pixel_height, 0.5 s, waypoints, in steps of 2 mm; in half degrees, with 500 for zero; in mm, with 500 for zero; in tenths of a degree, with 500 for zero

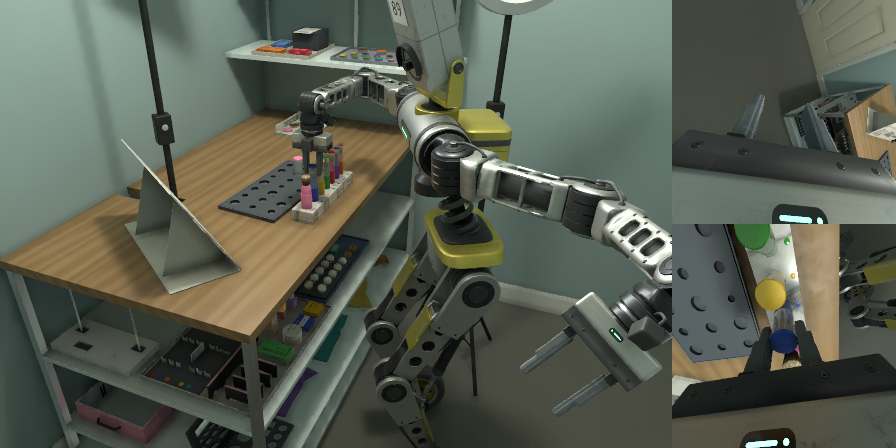R -70 668 1518, 0 100 0, 92 0 -39, 29. L 265 517 501, -71 70 -9, -50 -41 76, 50. Base. Camera 1606, 0 49 87, 100 0 0

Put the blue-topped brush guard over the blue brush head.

R312170469500500500512 L545386544499500500500 B500500500
